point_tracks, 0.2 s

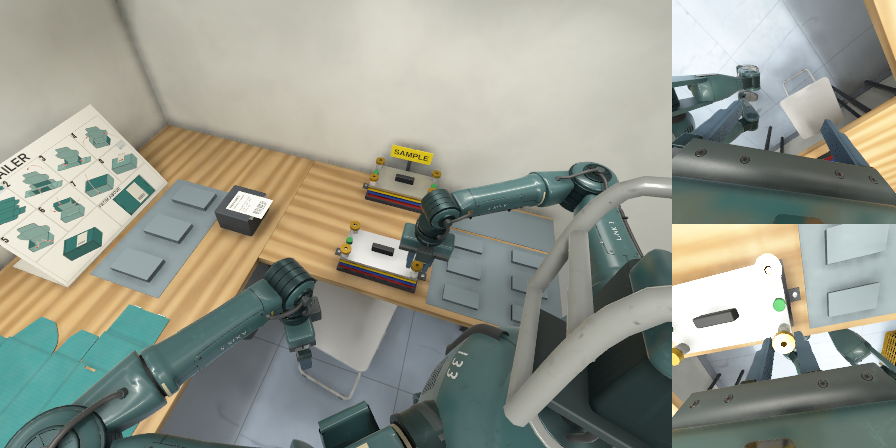R 200 100 820, -2 63 78, 95 25 -17, 29. L -75 221 665, -2 63 78, -30 -75 60, 110. Base. Camera 1654, 2 -63 -77
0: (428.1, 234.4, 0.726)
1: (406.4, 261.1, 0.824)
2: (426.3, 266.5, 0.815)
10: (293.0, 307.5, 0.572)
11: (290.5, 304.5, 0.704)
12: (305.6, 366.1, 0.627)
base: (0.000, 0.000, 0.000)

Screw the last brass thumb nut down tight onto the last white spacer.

0: (427.6, 234.1, 0.729)
1: (407.6, 261.4, 0.826)
2: (424.9, 266.0, 0.818)
